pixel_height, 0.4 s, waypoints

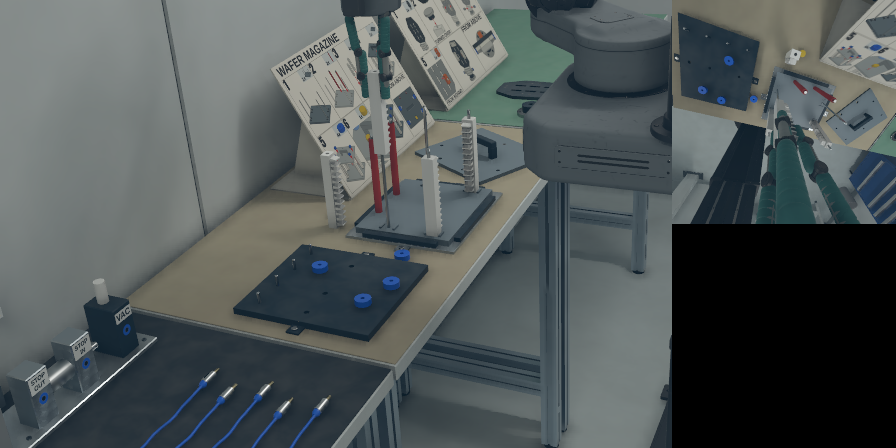R 14 569 1640, 0 100 -1, -52 1 85, 26. Base. Camera 841, -5 45 89, 99 10 0

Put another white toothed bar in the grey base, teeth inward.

R381138177500500500474
